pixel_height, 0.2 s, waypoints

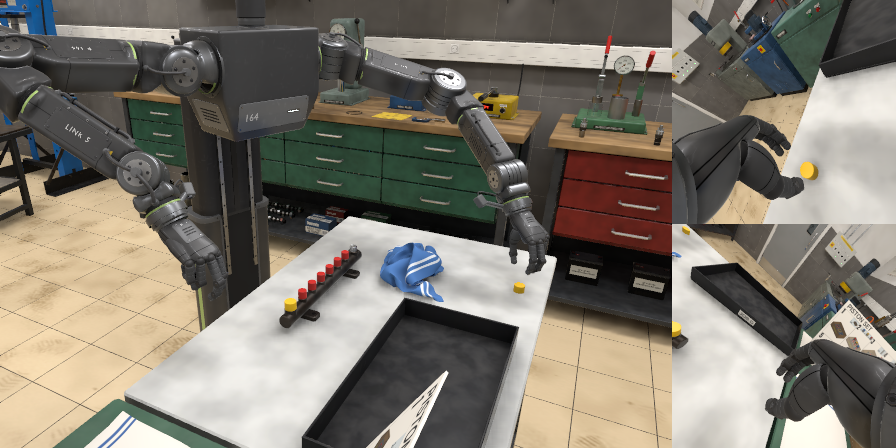R -210 427 727, -1 100 0, 85 1 -53, 31, tips 13 18 105, 20 61 105, 5 61 106, -8 34 55, -18 33 50. L 421 535 1023, 0 100 0, -43 0 90, 37, tips 13 -14 105, 20 -64 105, 5 -64 105, -8 -34 55, -18 -32 49. Base. Camera 603, 0 40 92, 100 -1 0

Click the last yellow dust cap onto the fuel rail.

R204287176499499499500t499500500i501499500m500500500r500500500l500500499 L519279027500500500501t500500500i500500500r500500499l500500498 B500500499
